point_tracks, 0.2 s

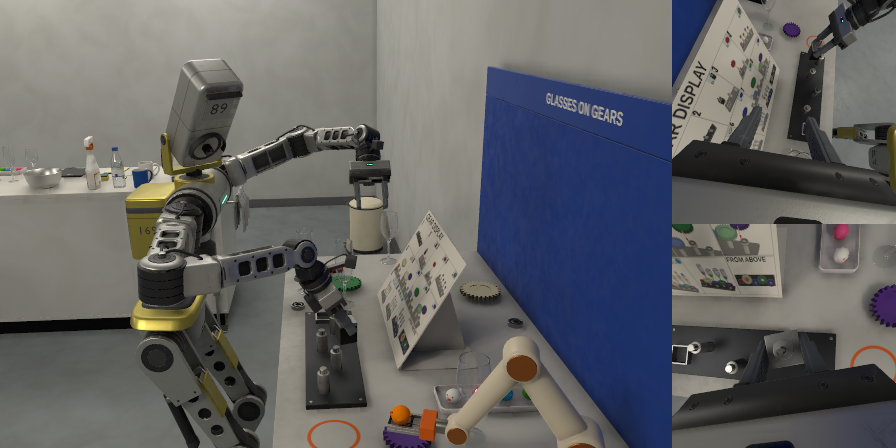R 25 222 1336, 49 77 41, 31 28 -91, 40. L 96 -53 1602, 5 91 -41, -100 4 -4, 60. Base. Camera 769, -2 -95 -31
0: (319.0, 283.7, 1.287)
1: (341.9, 317.3, 1.363)
2: (350.7, 329.0, 1.309)
10: (367.8, 163.7, 1.651)
11: (356.2, 203.5, 1.600)
12: (386.2, 202.3, 1.603)
base: (0.000, 0.000, 0.000)

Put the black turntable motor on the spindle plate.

0: (314.5, 274.8, 1.337)
1: (340.1, 311.4, 1.393)
2: (342.6, 315.3, 1.374)
10: (357.9, 158.1, 1.690)
11: (346.0, 196.8, 1.639)
12: (375.2, 195.8, 1.642)
